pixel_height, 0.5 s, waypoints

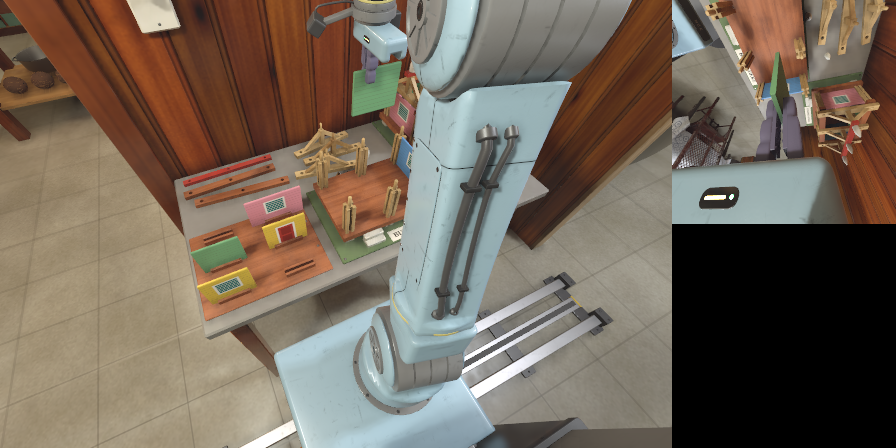R 58 281 536, 0 100 -1, -41 1 91, 4. Base. Camera 611, 0 81 58, 100 0 0

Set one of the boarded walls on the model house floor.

R381086272501500500496 B500500500
